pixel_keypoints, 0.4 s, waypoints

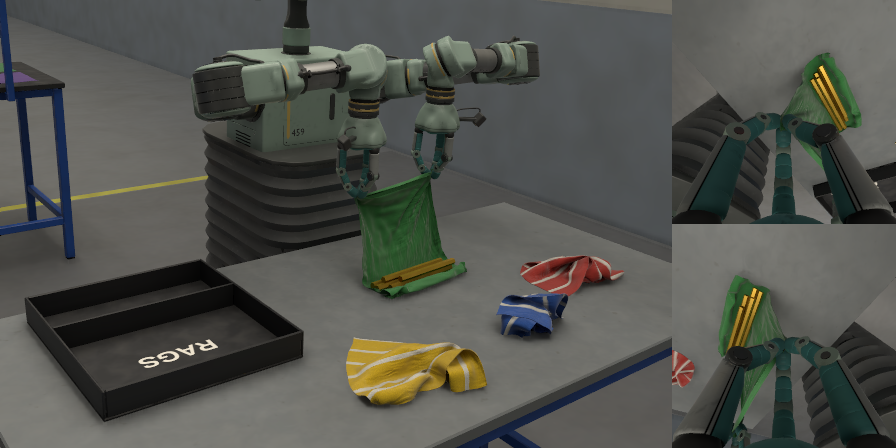R 46 -68 1559, -4 94 34, -60 -30 74, 0, tips 0 -7 147, 7 4 148, -7 3 147. L 207 -113 1689, -5 94 35, 59 31 -74, 1, tips 0 6 148, 8 -7 148, -8 -6 147. Base. Camera 655, 4 -94 -34

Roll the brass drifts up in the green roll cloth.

R512379522515470520498455535t500528481i465480469m531483472 L586358522587443520570429533t500471480i468521471m532519472 B500499500
